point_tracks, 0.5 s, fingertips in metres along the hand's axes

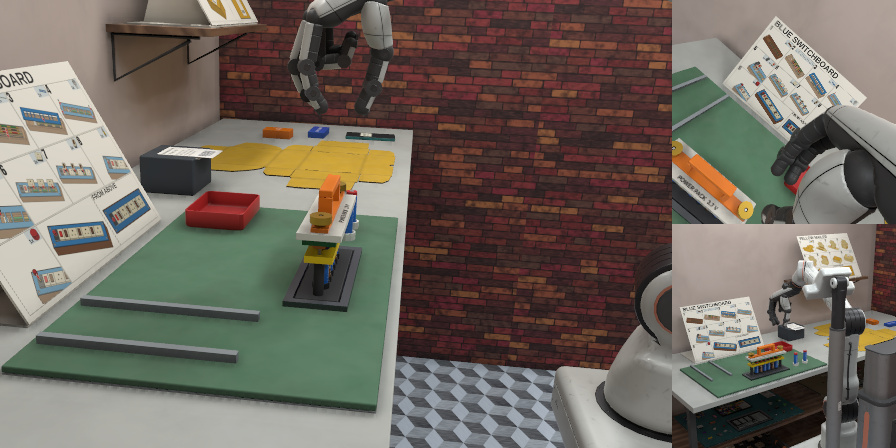R 7 -174 955, -5 95 30, -100 -4 -3, 36, tips 22 37 177, 33 95 178, 9 95 178, -14 57 94, -30 56 85. Base. Camera 368, 4 -95 -30
0: (344.8, 9.7, 0.919)
1: (360.4, 100.1, 0.956)
2: (320.2, 98.2, 0.954)
3 thumb: (0.022, 0.037, 0.177)
4 index: (0.033, 0.095, 0.178)
5 middle: (0.009, 0.095, 0.178)
6 ring: (-0.014, 0.057, 0.094)
7 little: (-0.030, 0.056, 0.085)
base: (0.000, 0.000, 0.000)

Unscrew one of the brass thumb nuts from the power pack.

0: (343.6, 44.9, 0.933)
1: (359.0, 132.7, 0.970)
2: (319.3, 130.9, 0.968)
3 thumb: (0.021, 0.037, 0.177)
4 index: (0.034, 0.095, 0.178)
7 little: (-0.029, 0.056, 0.085)
